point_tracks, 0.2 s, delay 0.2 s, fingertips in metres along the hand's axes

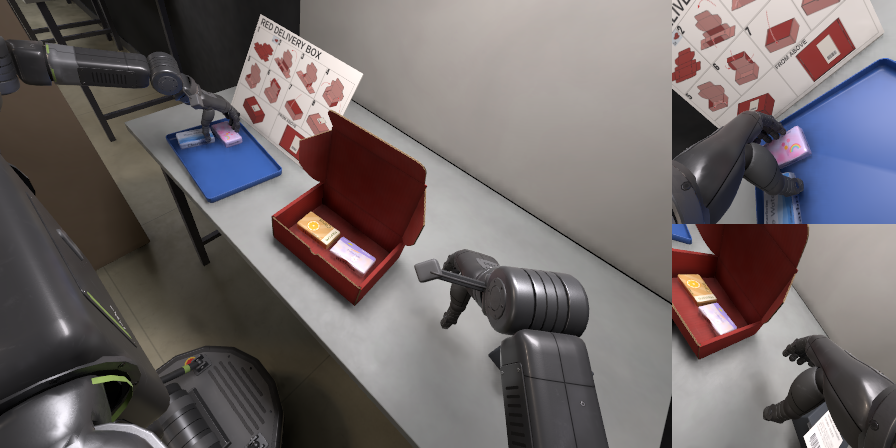R 192 121 538, -11 62 77, 28 -73 63, 84, tips 15 -3 124, 21 96 125, 4 96 125, -12 96 121, -28 97 106. L -336 -271 932, -12 62 78, -73 48 -49, 74, tips 15 -2 125, 21 -91 126, 4 -91 125, -12 -92 121, -27 -93 108. Base. Camera 635, 11 -62 -78
0: (480.6, 255.8, 0.445)
1: (445.5, 322.1, 0.505)
2: (449.0, 268.9, 0.570)
3 thumb: (0.015, -0.003, 0.124)
4 index: (0.021, 0.096, 0.125)
5 middle: (0.004, 0.096, 0.125)
6 ring: (-0.012, 0.096, 0.121)
7 little: (-0.028, 0.097, 0.106)
10: (213.9, 93.4, 0.839)
11: (206.5, 137.0, 0.909)
12: (235.4, 126.3, 0.955)
13 thumb: (0.015, -0.002, 0.125)
14 index: (0.021, -0.091, 0.126)
15 middle: (0.004, -0.091, 0.125)
16 ring: (-0.012, -0.092, 0.121)
17 little: (-0.027, -0.093, 0.108)
base: (0.000, 0.000, 0.000)

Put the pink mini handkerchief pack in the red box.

0: (480.7, 255.7, 0.445)
1: (445.5, 322.0, 0.505)
2: (449.1, 268.9, 0.570)
3 thumb: (0.015, -0.002, 0.124)
4 index: (0.021, 0.097, 0.125)
5 middle: (0.004, 0.095, 0.125)
6 ring: (-0.012, 0.097, 0.121)
10: (218.3, 95.0, 0.851)
11: (210.6, 137.9, 0.921)
12: (238.9, 127.3, 0.967)
